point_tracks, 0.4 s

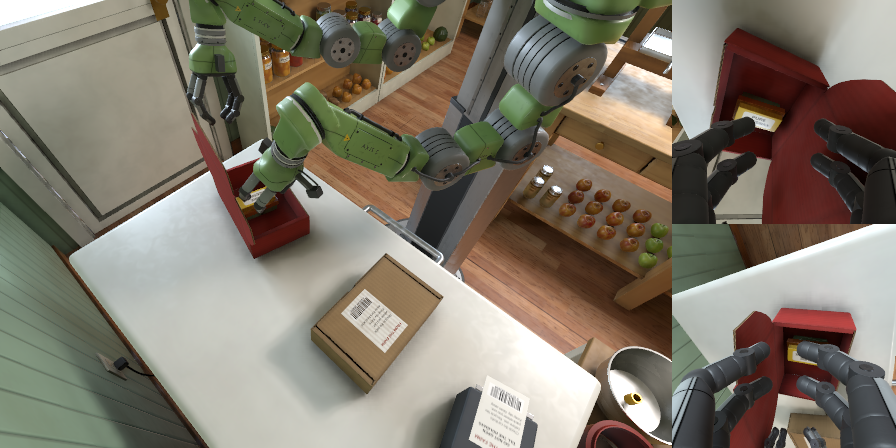R -272 -248 806, -9 84 54, 81 -25 53, 24, tips 19 -20 147, 18 20 147, -18 20 146, -18 -20 147. L -145 -66 728, -41 36 84, -57 62 -55, 53, tips 18 35 146, 18 -34 146, -18 -34 146, -18 35 146. Base. Camera 1623, 5 -59 -81
0: (211.6, 57.7, 0.741)
1: (207.1, 115.6, 0.794)
2: (225.9, 114.0, 0.817)
3: (0.019, -0.020, 0.147)
4: (0.018, 0.020, 0.147)
5: (-0.018, 0.020, 0.146)
6: (-0.018, -0.020, 0.147)
10: (281.4, 161.6, 0.627)
11: (252.7, 201.3, 0.708)
12: (276.5, 181.3, 0.747)
13: (0.018, 0.035, 0.146)
14: (0.018, -0.034, 0.146)
15: (-0.018, -0.034, 0.146)
16: (-0.018, 0.035, 0.146)
base: (0.000, 0.000, 0.000)

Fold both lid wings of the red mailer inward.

0: (211.6, 57.7, 0.741)
1: (207.0, 115.6, 0.794)
2: (226.0, 113.9, 0.817)
3: (0.019, -0.020, 0.146)
4: (0.018, 0.020, 0.146)
5: (-0.018, 0.020, 0.147)
10: (288.6, 162.0, 0.576)
11: (253.7, 204.2, 0.653)
12: (287.6, 194.0, 0.692)
13: (0.018, 0.034, 0.146)
16: (-0.018, 0.034, 0.146)
